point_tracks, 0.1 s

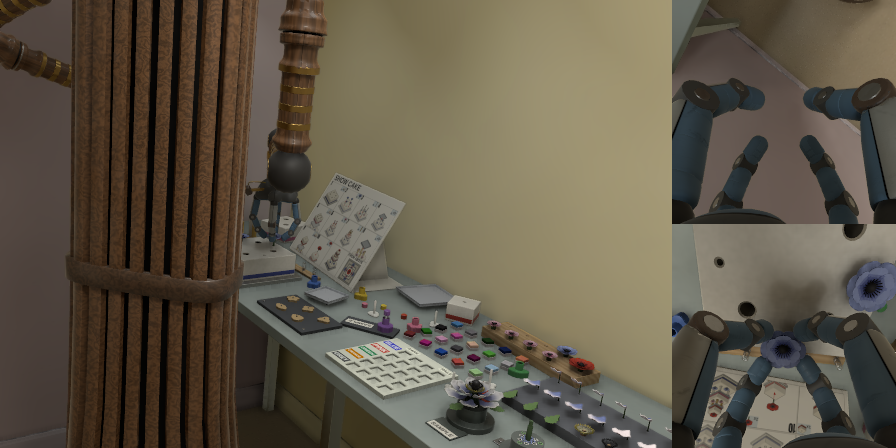R -190 30 2138, -10 96 25, 3 -25 97, 41, tips 0 -28 179, 27 -1 178, 1 32 179, -33 0 179. L -707 -122 2168, -10 96 25, 49 27 -83, 60, tips 0 40 179, 40 0 179, 0 -40 178, -39 0 179. Base. Camera 709, 10 -96 -25
0: (275.7, 194.4, 2.107)
1: (271.3, 235.5, 2.108)
2: (273.7, 230.2, 2.167)
3: (0.000, -0.028, 0.179)
4: (0.027, -0.001, 0.178)
5: (0.001, 0.032, 0.179)
6: (-0.033, 0.000, 0.179)
10: (106.3, 144.8, 2.137)
11: (108.4, 186.4, 2.135)
12: (102.7, 180.6, 2.201)
13: (0.000, 0.040, 0.179)
14: (0.040, 0.000, 0.179)
15: (0.000, -0.040, 0.178)
16: (-0.039, 0.000, 0.179)
base: (0.000, 0.000, 0.000)

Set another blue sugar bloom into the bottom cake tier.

0: (275.7, 194.7, 2.108)
1: (271.6, 235.1, 2.116)
2: (273.4, 231.1, 2.160)
3: (0.000, -0.024, 0.177)
4: (0.023, 0.001, 0.177)
5: (0.000, 0.026, 0.177)
6: (-0.027, 0.000, 0.176)
10: (106.4, 144.9, 2.138)
11: (108.5, 186.4, 2.135)
12: (102.7, 180.6, 2.201)
14: (0.039, 0.000, 0.179)
15: (0.000, -0.040, 0.179)
16: (-0.040, 0.000, 0.179)
